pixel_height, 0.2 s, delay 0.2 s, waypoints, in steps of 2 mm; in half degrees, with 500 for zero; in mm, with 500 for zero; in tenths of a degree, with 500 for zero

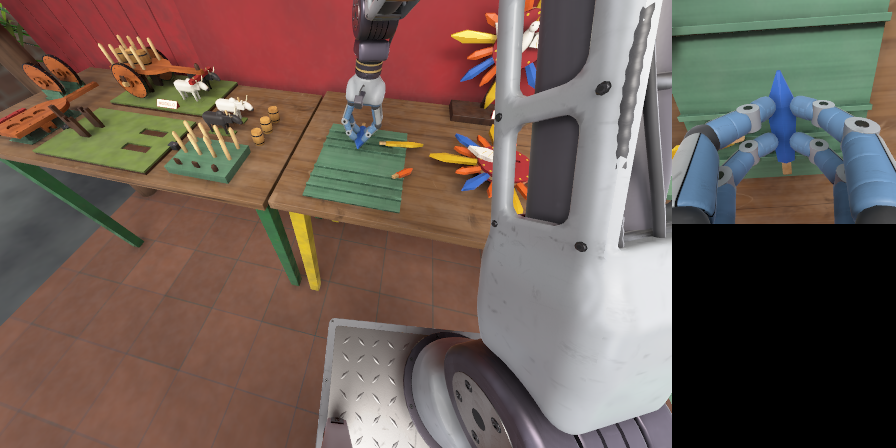R 70 379 574, -2 100 0, -96 -2 27, 12, tips 19 -14 146, 18 13 146, -18 13 146, -18 -14 146. Base. Camera 1299, 0 83 56, 100 0 0

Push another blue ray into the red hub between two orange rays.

R399142461500477499488t500517492i500475487m500477488r500524488 B500500500
